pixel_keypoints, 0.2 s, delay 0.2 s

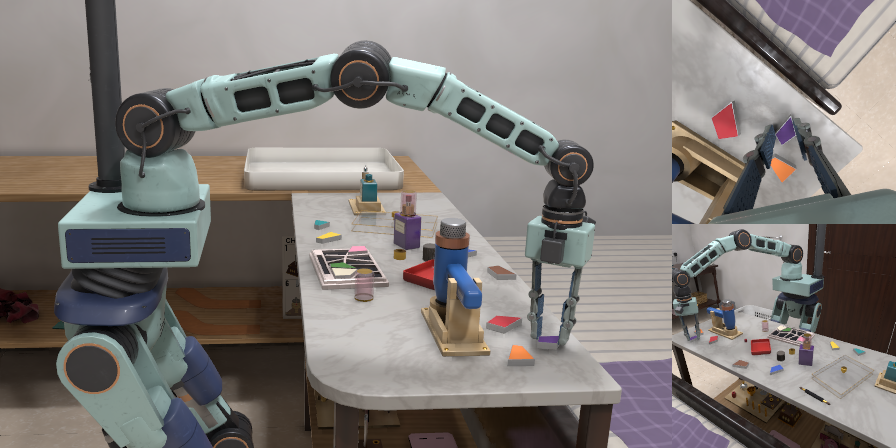R 359 174 1232, -2 96 26, 86 15 -49, 33. Base. Camera 537, 2 -96 -28

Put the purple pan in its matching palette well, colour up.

R692496539675592535699598541 B500500500
